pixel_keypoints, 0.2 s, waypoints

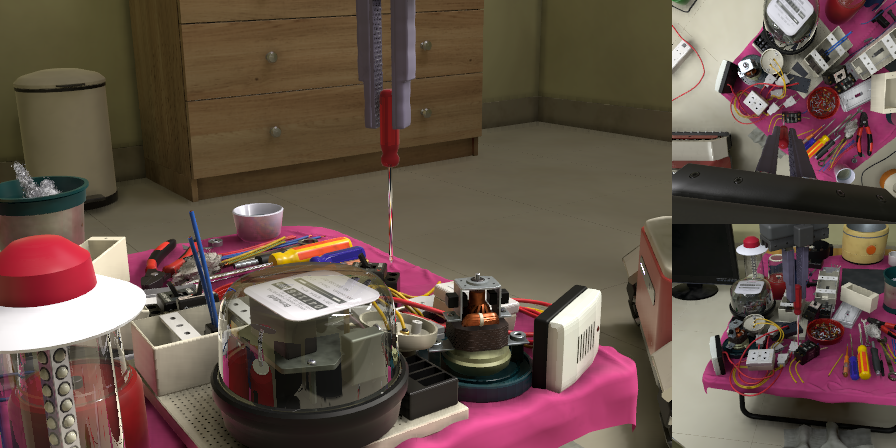R 49 -103 763, 4 96 28, -93 -7 37, 15. Camera 307, -3 -96 -27

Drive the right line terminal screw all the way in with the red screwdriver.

R547144501563337503537336499
